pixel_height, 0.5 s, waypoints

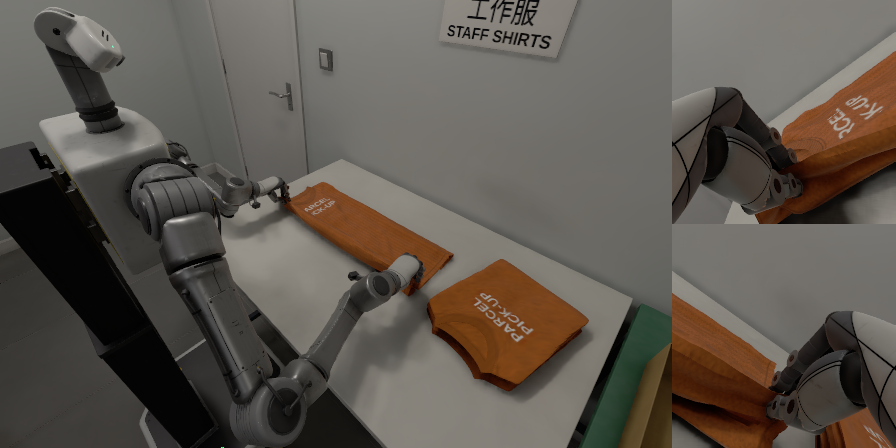R 206 729 657, 38 84 38, 60 -54 59, 0, tips 17 40 135, 24 54 135, 7 55 137, -11 51 132. L -212 739 1078, 35 87 34, -63 49 -61, 0, tips 17 -39 135, 25 -54 136, 4 -55 136, -11 -51 132. Base. Camera 792, -1 63 78, 100 2 0

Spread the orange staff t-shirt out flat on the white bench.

R417261093508501491500t506542477i495478489m498485491r500500500 L290191076504500496500t506457478i494524488m502514493r500500500
